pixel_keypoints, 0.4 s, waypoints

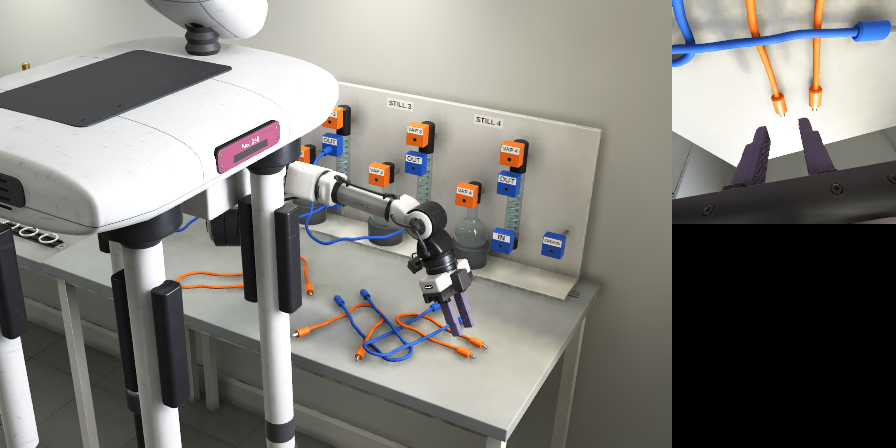R 250 202 1702, 33 93 14, 64 -33 69, 32. Base. Camera 999, 1 -90 -44

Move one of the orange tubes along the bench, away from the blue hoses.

R606602511617693511632677510 B500500500
